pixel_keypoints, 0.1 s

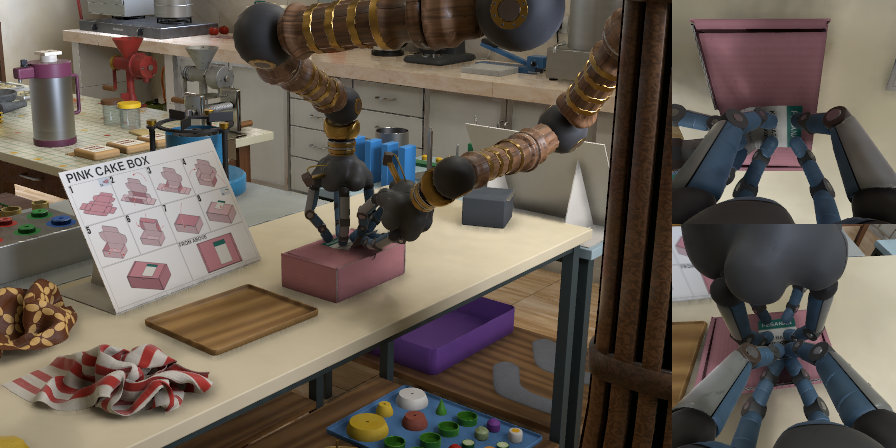R 69 20 2074, -55 39 74, 80 49 34, 6, tips 0 -11 180, 14 0 180, 0 14 179, -14 3 181. L 12 23 2120, 0 96 28, -100 2 -8, 34, tips 0 28 178, 26 0 178, 0 -26 178, -26 -1 178. Base. Camera 734, 0 -96 -29

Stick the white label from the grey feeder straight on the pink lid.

R565479499526507499537518500t500494499i505500499m500504499r496498498 L505438500494519500516518500t500498499i496500498m500503499r504501498 B500500500
